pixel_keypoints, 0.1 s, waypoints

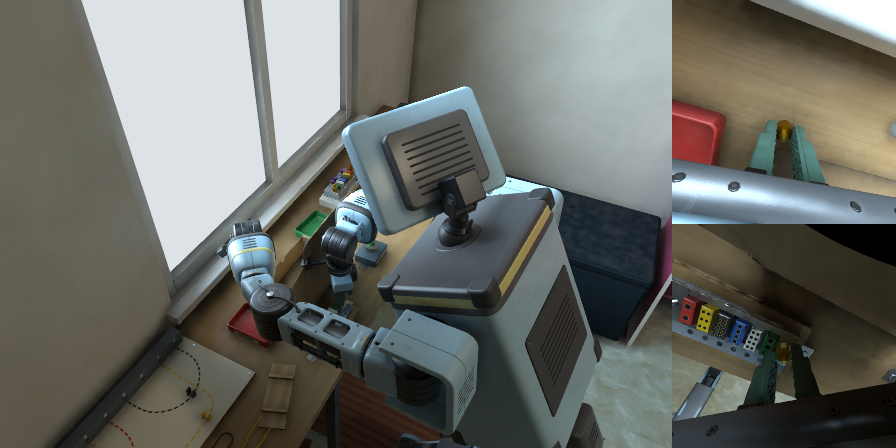R 9 202 1419, 0 74 68, -19 -66 73, 18. L -226 182 1503, 2 75 66, 39 -61 68, 18. Base. Camera 1941, -1 -74 -67

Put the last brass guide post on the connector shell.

R502564501504619498500598503 L416549500423588496419596504 B500500500
